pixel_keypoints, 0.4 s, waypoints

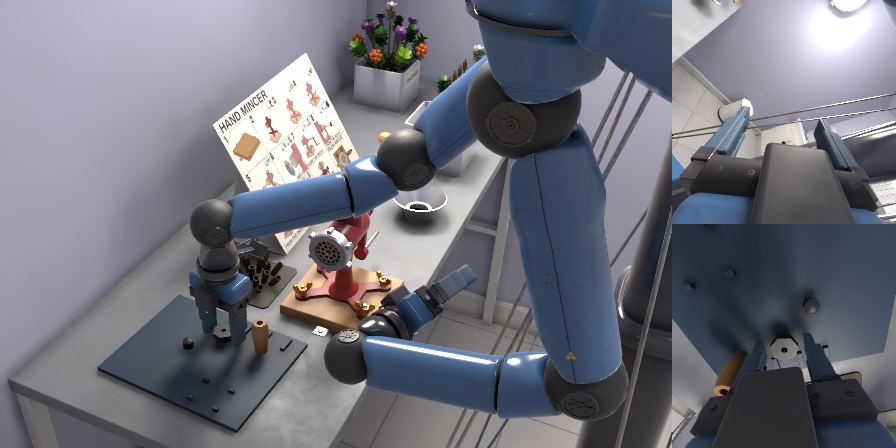R -194 184 1293, -1 83 56, -85 -31 44, 54. L 180 105 1190, 72 -38 59, 38 -50 -78, 94. Base. Camera 901, 1 -83 -55

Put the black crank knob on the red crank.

R383575500394661508383654492 L561648500630573500594619500 B500500500
